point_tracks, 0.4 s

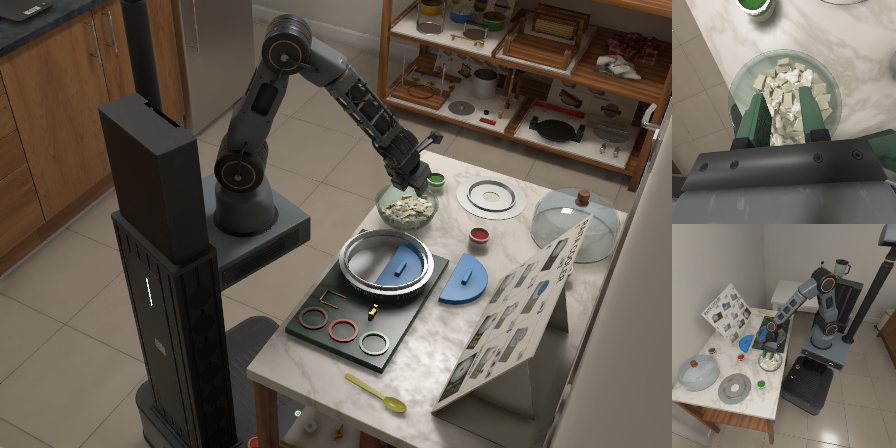R 192 -95 1832, 29 42 86, 77 43 -47, 33. Base. Camera 1222, 2 -76 -65
0: (403.3, 160.0, 1.729)
1: (404.8, 179.8, 1.845)
2: (422.6, 188.7, 1.820)
base: (0.000, 0.000, 0.000)

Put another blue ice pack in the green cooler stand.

0: (426.4, 187.8, 1.662)
1: (424.8, 205.3, 1.779)
2: (444.0, 214.8, 1.756)
